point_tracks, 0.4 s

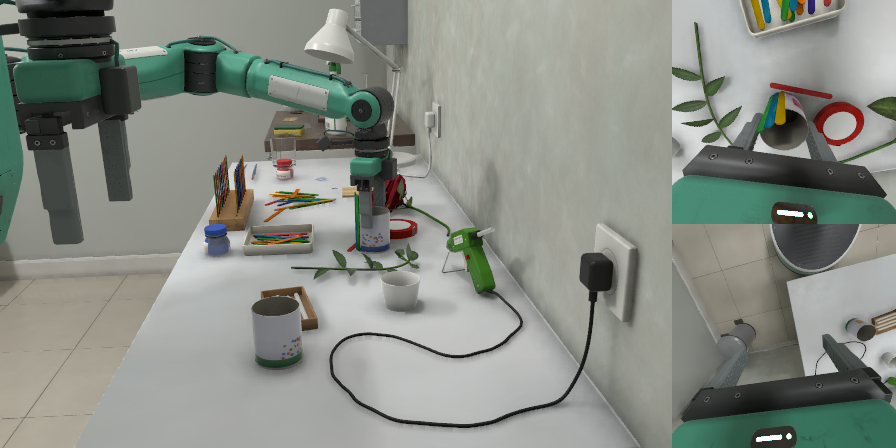R -202 -15 554, 4 95 30, 2 -30 95, 110. L 71 -14 1265, 4 95 30, 38 -30 88, 62. Base. Camera 438, -4 -95 -30
0: (72.3, 57.9, 0.517)
1: (63.0, 229.0, 0.492)
2: (120.1, 185.4, 0.616)
10: (370.7, 154.1, 1.229)
11: (379.2, 209.6, 1.301)
12: (364.9, 221.8, 1.229)
base: (0.000, 0.000, 0.000)

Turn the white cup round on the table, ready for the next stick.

0: (72.3, 57.9, 0.517)
1: (63.1, 229.0, 0.492)
2: (120.2, 185.4, 0.616)
10: (371.1, 150.9, 1.226)
11: (383.1, 207.5, 1.293)
12: (362.1, 218.3, 1.230)
